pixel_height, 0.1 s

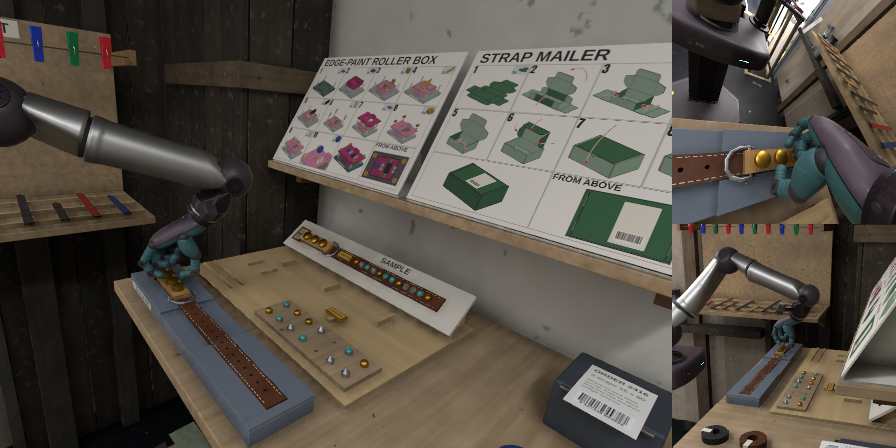R -296 357 695, 0 100 0, -99 0 -13, 16, tips 17 25 107, 17 69 108, 6 43 74, -10 40 66, -21 40 59. Base. Camera 402, 2 30 95, 100 -8 0

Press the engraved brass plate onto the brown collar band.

R180276053499506500500t500500500i500499500m500500500r500500500l500499501 B500500500
